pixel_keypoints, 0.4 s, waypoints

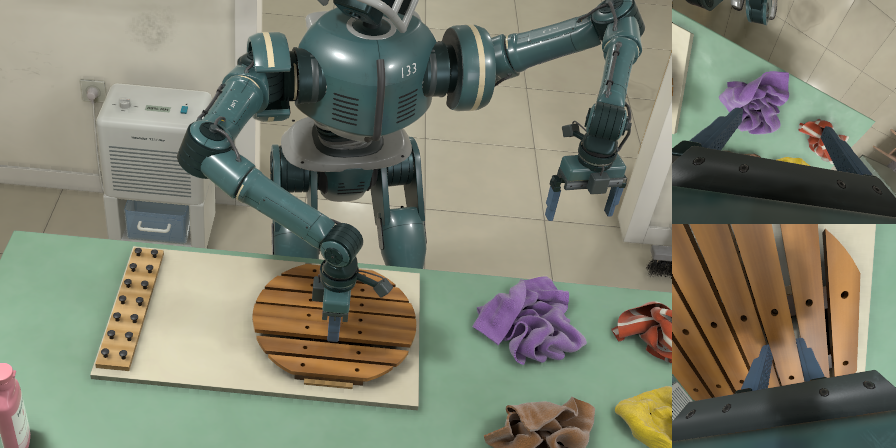R -3 194 1877, -6 75 65, -6 65 -76, 34. L 466 -25 1903, -6 75 66, 98 -7 18, 110. Base. Camera 2218, 6 -75 -66

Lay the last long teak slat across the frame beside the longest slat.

R501587502498643499496667504 L756405500 B500500500
